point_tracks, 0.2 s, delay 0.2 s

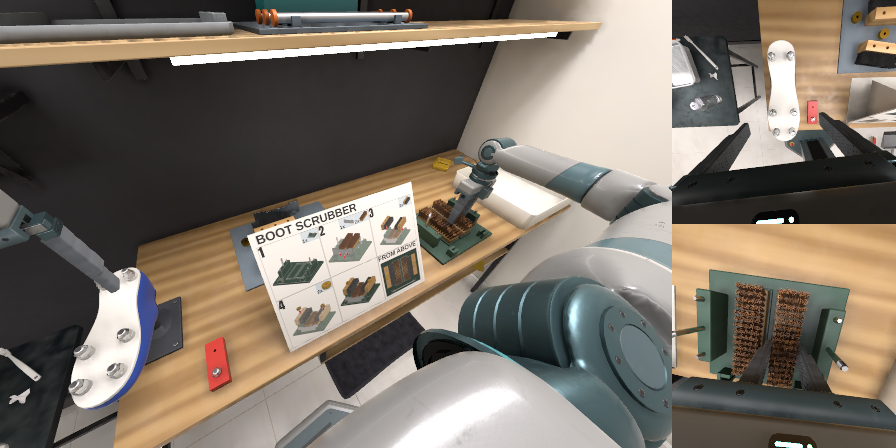R 428 -15 805, -10 73 67, 85 -29 44, 44. L -402 116 314, 0 72 69, 82 -39 41, 128. Base. Camera 590, 0 -72 -69
0: (471.1, 191.2, 0.724)
1: (448.5, 221.3, 0.791)
2: (459.5, 216.4, 0.819)
10: (-55.2, 251.4, 0.231)
11: (112.9, 279.8, 0.344)
12: (-31.1, 337.5, 0.283)
base: (0.000, 0.000, 0.000)

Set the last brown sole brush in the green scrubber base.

0: (467.1, 193.3, 0.727)
1: (448.3, 223.1, 0.799)
2: (458.1, 217.9, 0.820)
10: (-55.4, 251.4, 0.230)
11: (113.0, 279.8, 0.344)
12: (-31.1, 337.6, 0.283)
